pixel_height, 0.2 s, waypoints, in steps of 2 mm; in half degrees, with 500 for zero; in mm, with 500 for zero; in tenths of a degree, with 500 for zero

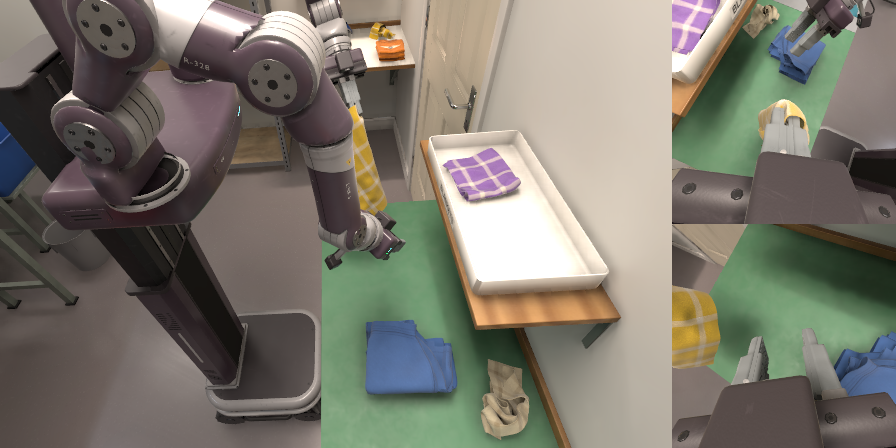R 76 610 518, 43 74 51, 63 15 -76, 36. L 13 432 741, 25 71 -66, -96 7 -29, 2. Base. Camera 1653, -5 73 68, 100 7 0

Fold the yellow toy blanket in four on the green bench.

R386236520504485493500 L354109611502501500498 B500500500
